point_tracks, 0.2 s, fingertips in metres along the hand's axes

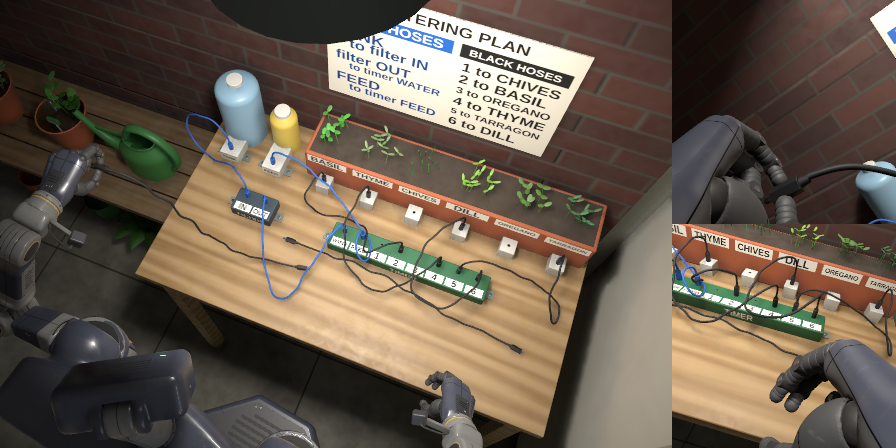R 196 358 1297, -36 21 91, 46 -81 37, 29, tips 15 25 124, 24 69 126, 6 69 125, -10 40 66, -21 39 60. L -474 -120 1246, 29 -26 92, -22 92 33, 1, tips 17 -35 106, 19 -57 108, 6 -46 62, -10 -43 56, -22 -42 51. Base. Camera 2372, -2 -42 -91
0: (458.9, 395.5, 1.188)
1: (423.2, 403.6, 1.288)
2: (432.5, 382.5, 1.306)
3 thumb: (0.015, 0.025, 0.124)
4 index: (0.024, 0.069, 0.126)
5 middle: (0.006, 0.069, 0.125)
6 ring: (-0.010, 0.040, 0.066)
7 little: (-0.021, 0.039, 0.060)
10: (59.1, 174.8, 1.135)
11: (100.5, 168.9, 1.249)
12: (101.5, 158.8, 1.242)
13 thumb: (0.017, -0.035, 0.106)
14 index: (0.019, -0.057, 0.108)
15 middle: (0.006, -0.046, 0.062)
16 ring: (-0.010, -0.043, 0.056)
17 little: (-0.022, -0.042, 0.051)
base: (0.000, 0.000, 0.000)

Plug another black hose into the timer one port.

0: (459.1, 395.2, 1.188)
1: (423.5, 403.3, 1.288)
2: (432.7, 382.3, 1.306)
5 middle: (0.006, 0.068, 0.125)
10: (52.3, 173.8, 1.116)
11: (95.3, 165.6, 1.229)
12: (95.9, 156.1, 1.222)
13 thumb: (0.018, -0.041, 0.103)
14 index: (0.019, -0.050, 0.104)
15 middle: (0.007, -0.046, 0.062)
17 little: (-0.021, -0.041, 0.052)
